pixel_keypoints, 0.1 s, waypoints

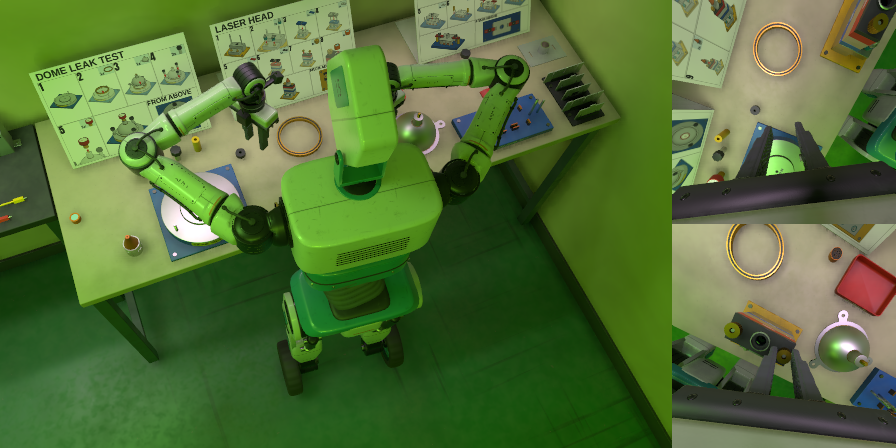R 111 -247 1779, -5 42 91, 74 -59 31, 25. L -214 -227 1710, -5 42 90, 80 56 -22, 40. Base. Camera 2506, 5 -42 -91

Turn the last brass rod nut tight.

R543331500533370502544365498 L417335500429382500412364500 B499500500
